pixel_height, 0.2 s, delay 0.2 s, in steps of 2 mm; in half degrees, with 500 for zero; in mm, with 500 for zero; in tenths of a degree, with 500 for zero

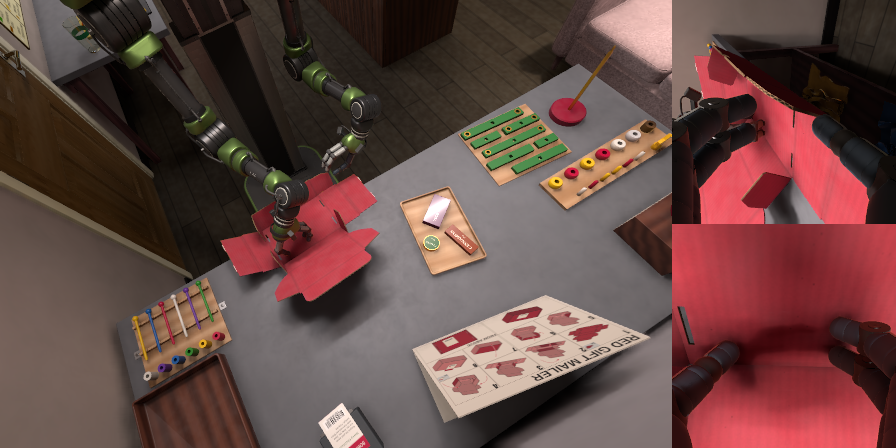R -248 1013 392, 9 99 -8, 74 -2 67, 65, tips 0 -42 145, 12 40 146, -12 40 147. L -127 966 649, -71 47 -53, 43 88 20, 40, tips 0 29 146, 12 -28 147, -12 -28 147. Base. Camera 1813, -10 91 41, 99 11 0

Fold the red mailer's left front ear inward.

R296245394497501502499t500501501i500501503m500500500 L321175429505500503500t500500500i500500500m500500500 B500500500
